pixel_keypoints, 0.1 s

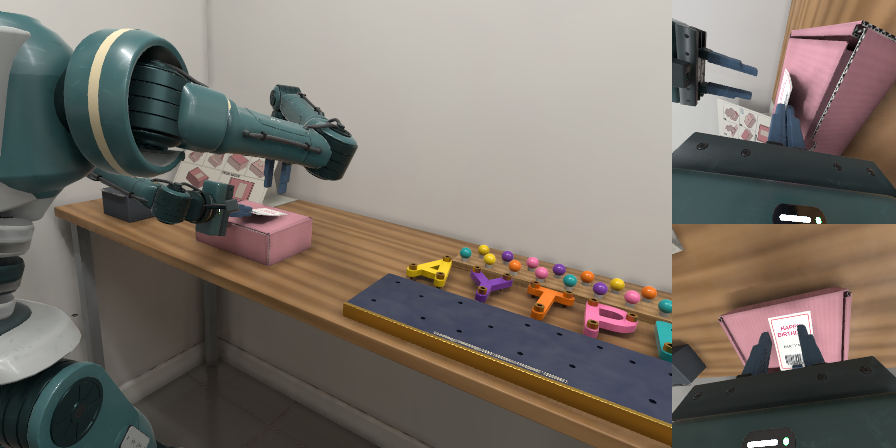R -150 -95 1098, -18 91 37, 82 35 -46, 37. L -209 -30 1028, 50 3 86, -20 98 8, 0. Base. Camera 408, 7 -95 -31

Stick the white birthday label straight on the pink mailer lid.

R439387511429455505445461506 L370474500408487501410471500 B500500500
